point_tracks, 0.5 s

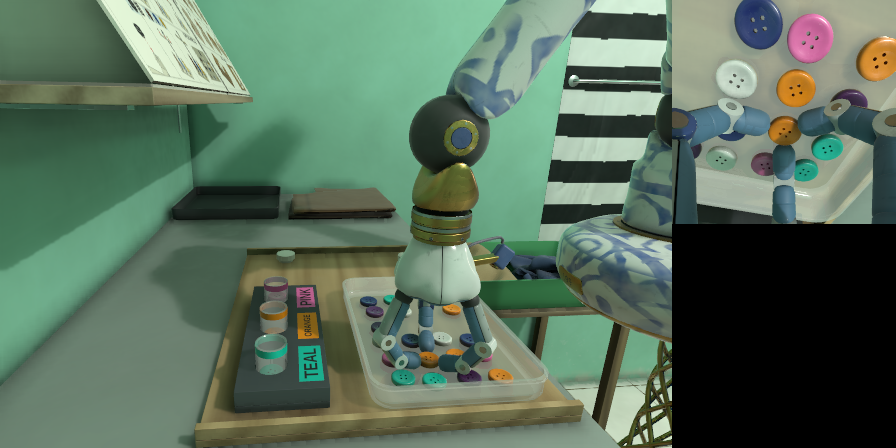R 104 156 467, -2 96 28, -11 28 -95, 24, tips 0 -20 133, 17 10 132, -17 10 133. Base. Camera 1092, 2 -96 -28
0: (436.0, 261.8, 0.433)
1: (425.1, 349.8, 0.488)
2: (429.1, 373.1, 0.446)
3: (0.000, -0.020, 0.133)
4: (0.017, 0.010, 0.132)
5: (-0.017, 0.010, 0.133)
base: (0.000, 0.000, 0.000)

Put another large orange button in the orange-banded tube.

0: (436.1, 262.2, 0.433)
1: (425.9, 354.8, 0.479)
2: (428.1, 368.0, 0.455)
3: (0.000, -0.016, 0.131)
4: (0.013, 0.007, 0.130)
5: (-0.012, 0.007, 0.131)
